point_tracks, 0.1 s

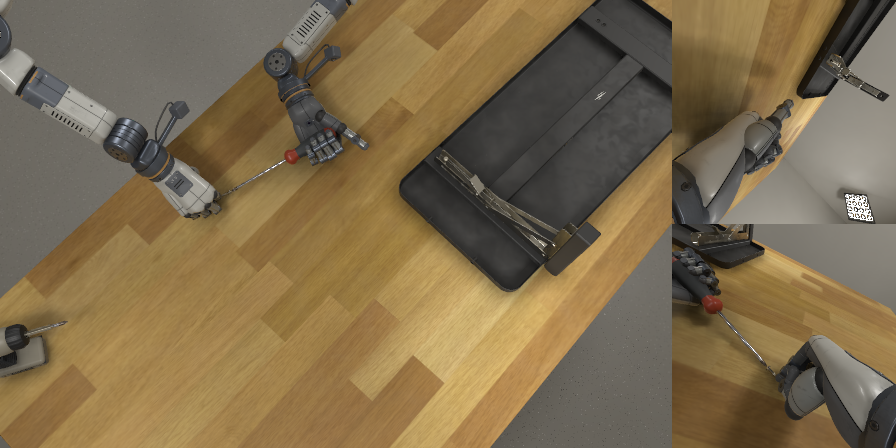R -235 -54 1291, 22 15 96, 68 68 -26, 0, tips 21 44 80, 17 48 125, 6 44 75, -10 40 66, -23 38 60. L 0 -127 1229, 25 67 -70, -44 -56 -70, 0, tips 66 -95 80, 22 -36 65, 5 -33 66, -12 -32 66, -28 -37 69. Camera 1205, -3 -33 -94
0: (187.8, 182.6, 1.175)
1: (211.5, 191.8, 1.293)
2: (218.0, 198.7, 1.288)
3: (0.021, 0.044, 0.080)
4: (0.017, 0.048, 0.125)
5: (0.006, 0.044, 0.075)
6: (-0.010, 0.040, 0.066)
7: (-0.023, 0.038, 0.060)
10: (320.0, 118.7, 1.312)
11: (332.5, 151.5, 1.222)
12: (337.2, 158.4, 1.236)
13: (0.066, -0.095, 0.080)
14: (0.022, -0.036, 0.065)
15: (0.005, -0.033, 0.066)
16: (-0.012, -0.032, 0.066)
17: (-0.028, -0.037, 0.069)

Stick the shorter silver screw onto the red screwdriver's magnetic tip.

3: (0.021, 0.044, 0.081)
4: (0.017, 0.048, 0.124)
5: (0.006, 0.044, 0.074)
6: (-0.010, 0.040, 0.067)
10: (319.0, 119.0, 1.312)
11: (331.4, 151.9, 1.222)
12: (336.2, 158.7, 1.236)
13: (0.064, -0.096, 0.080)
14: (0.022, -0.039, 0.059)
15: (0.005, -0.037, 0.059)
16: (-0.011, -0.033, 0.062)
17: (-0.028, -0.038, 0.068)
